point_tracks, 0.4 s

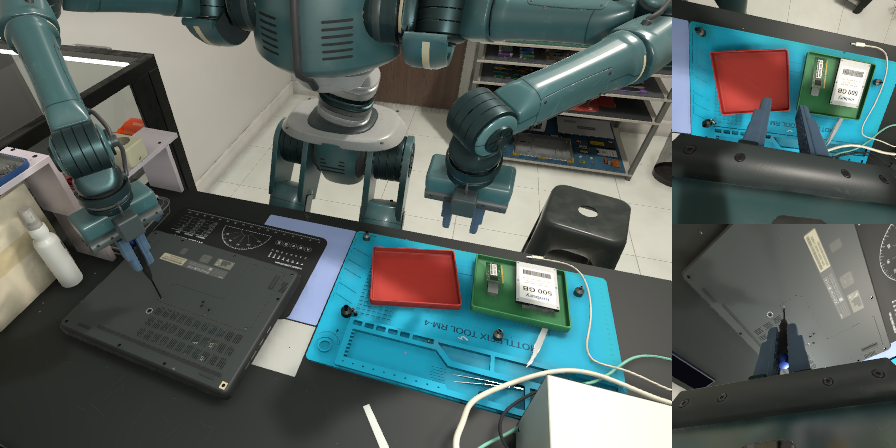R -317 57 688, 4 73 68, 68 -52 52, 10. L 195 -4 661, 13 55 83, 93 22 -29, 31. Base. Camera 625, -3 -74 -67
0: (109.9, 201.7, 0.607)
1: (131.2, 263.6, 0.680)
2: (148.1, 253.2, 0.696)
10: (470.0, 170.8, 0.562)
11: (476.5, 224.3, 0.654)
12: (443.6, 217.2, 0.669)
base: (0.000, 0.000, 0.000)

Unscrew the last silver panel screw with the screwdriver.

0: (112.2, 206.0, 0.611)
1: (136.6, 265.7, 0.687)
2: (146.2, 257.6, 0.699)
10: (470.2, 170.6, 0.562)
11: (476.6, 224.1, 0.654)
12: (443.7, 217.1, 0.669)
